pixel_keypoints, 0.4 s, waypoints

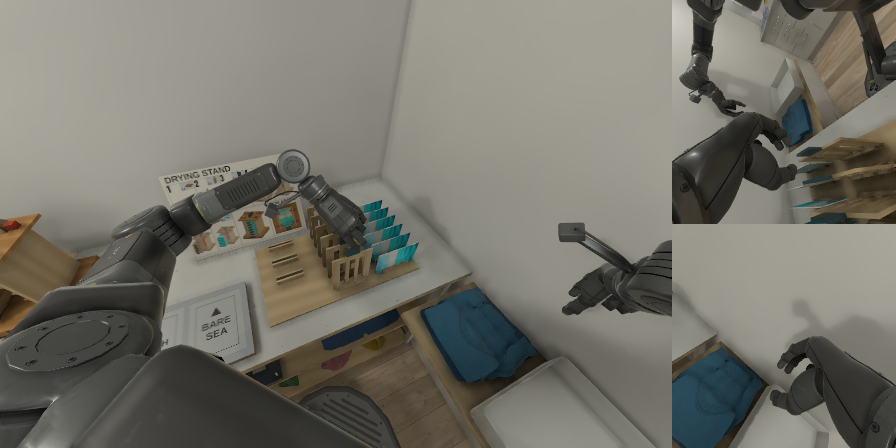R 453 147 423, 0 69 72, 84 -39 38, 34, tips 15 22 125, 23 71 125, 6 71 126, -10 40 66, -21 39 60. L 40 33 570, 42 44 79, -57 -55 61, 29, tips 15 -25 124, 24 -69 125, 6 -69 125, -10 -40 66, -22 -40 59. Base. Head 23 46. Camera 671, 0 -70 -72

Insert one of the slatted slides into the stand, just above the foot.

R798561500730627497744602502t500500500i500500500m500500500r500500500l500500500 L492487502511513492519531497t500500500i500500501m500501500r500500500l501500500 B500500500
